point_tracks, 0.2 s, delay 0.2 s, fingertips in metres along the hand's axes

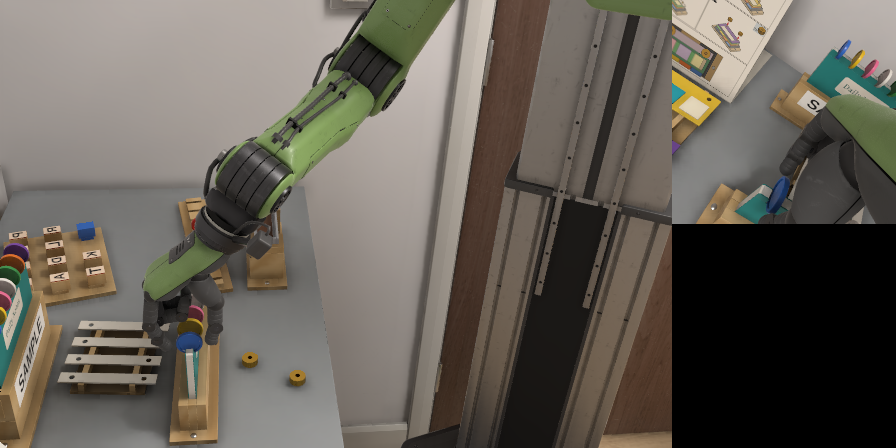R -180 138 960, 6 86 50, -99 12 -9, 24, tips 15 19 124, 15 73 125, 6 43 72, -10 40 65. Base. Camera 787, 5 -84 -54
0: (169.6, 254.0, 0.900)
1: (204.3, 334.9, 0.962)
2: (167.8, 339.8, 0.958)
3 thumb: (0.015, 0.019, 0.124)
4 index: (0.015, 0.073, 0.125)
5 middle: (0.006, 0.043, 0.072)
6 ring: (-0.010, 0.040, 0.065)
base: (0.000, 0.000, 0.000)

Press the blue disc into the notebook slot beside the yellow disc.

0: (169.5, 253.3, 0.900)
1: (200.7, 334.9, 0.962)
2: (171.0, 338.8, 0.958)
3 thumb: (0.015, 0.023, 0.124)
4 index: (0.015, 0.066, 0.125)
5 middle: (0.006, 0.043, 0.074)
6 ring: (-0.010, 0.040, 0.066)
